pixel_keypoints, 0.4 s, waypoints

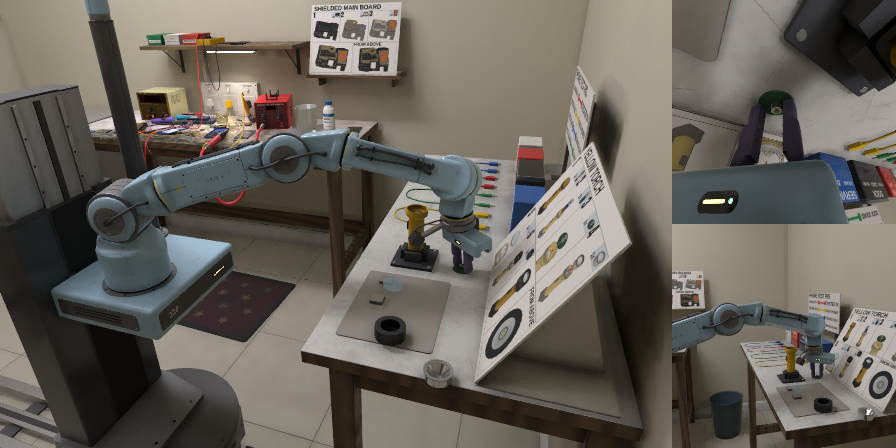R 261 78 997, 16 86 49, -46 -37 81, 22. Base. Camera 533, -4 -90 -44

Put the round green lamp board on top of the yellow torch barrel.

R619480500626558506617549494 B500500500
